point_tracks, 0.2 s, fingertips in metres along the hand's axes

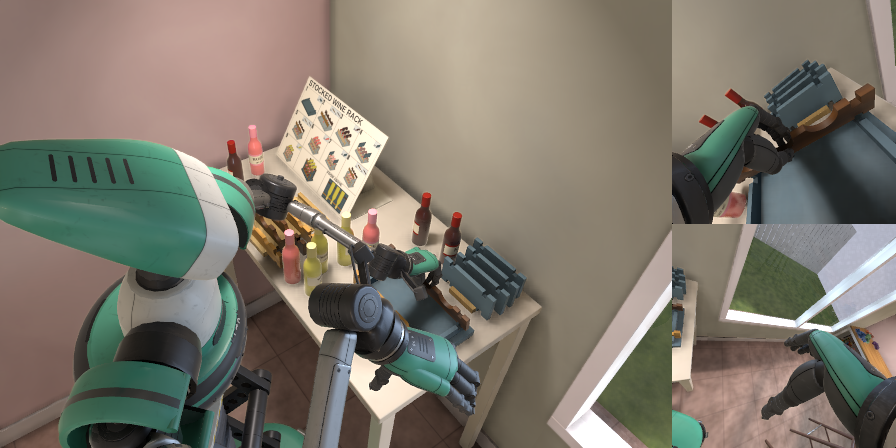R 114 218 714, 0 71 70, 100 2 -2, 96, tips 15 -12 123, 21 106 124, 4 106 125, -13 107 122, -28 104 102. L 224 149 1297, 18 60 78, -79 56 -25, 6, tips 15 -36 123, 24 -57 125, 6 -57 125, -10 -41 59, -20 -38 54. Base. Camera 1093, 1 -71 -70
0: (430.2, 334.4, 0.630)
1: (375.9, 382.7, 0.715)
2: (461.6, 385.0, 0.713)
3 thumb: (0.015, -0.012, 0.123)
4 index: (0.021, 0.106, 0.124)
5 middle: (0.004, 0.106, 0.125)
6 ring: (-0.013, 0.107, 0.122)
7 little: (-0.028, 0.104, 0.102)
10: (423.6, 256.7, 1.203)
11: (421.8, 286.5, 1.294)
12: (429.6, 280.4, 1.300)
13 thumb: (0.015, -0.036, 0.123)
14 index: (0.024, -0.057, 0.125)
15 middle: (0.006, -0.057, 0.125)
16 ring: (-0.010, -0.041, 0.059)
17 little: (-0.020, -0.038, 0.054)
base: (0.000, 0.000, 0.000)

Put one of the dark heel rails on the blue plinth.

0: (430.0, 334.4, 0.630)
1: (375.8, 382.7, 0.715)
2: (461.4, 385.0, 0.713)
10: (422.6, 258.7, 1.205)
11: (422.3, 287.3, 1.297)
12: (428.3, 282.6, 1.301)
13 thumb: (0.018, -0.059, 0.113)
14 index: (0.022, -0.045, 0.120)
15 middle: (0.006, -0.047, 0.119)
16 ring: (-0.010, -0.041, 0.058)
17 little: (-0.019, -0.038, 0.054)
